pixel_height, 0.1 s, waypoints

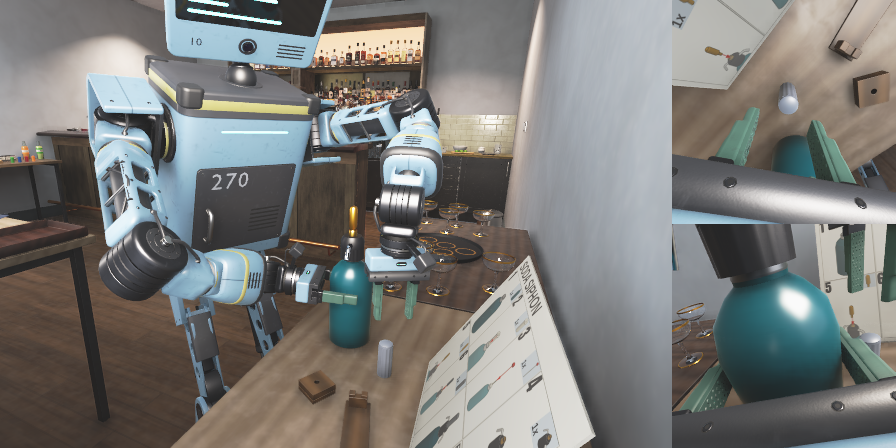R 48 355 757, 99 7 -13, -13 0 -99, 93. L 116 339 627, -1 100 1, -99 -1 -13, 50. Base. Camera 480, 1 26 97, 100 -2 0

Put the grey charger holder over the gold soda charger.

R352288125499501499491 L385327104500499500500 B500500500
